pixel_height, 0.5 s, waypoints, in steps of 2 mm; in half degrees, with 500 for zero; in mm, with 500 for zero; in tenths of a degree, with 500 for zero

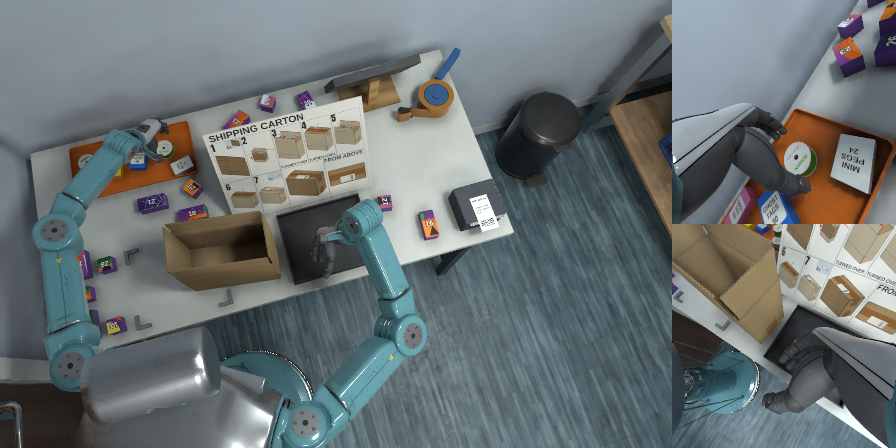R -47 1243 278, -22 69 -69, -37 59 72, 53, tips 15 13 124, 21 81 125, 4 81 125. L -533 1371 674, 0 100 0, -12 0 -99, 75, tips 15 -2 124, 21 -92 125, 4 -92 125. Base. Camera 2226, -1 96 30, 100 1 0

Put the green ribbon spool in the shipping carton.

R321264491500500500499t500500500i500500500m500500500 L164148411500500500482t500490500i500510500m500510500 B500500500
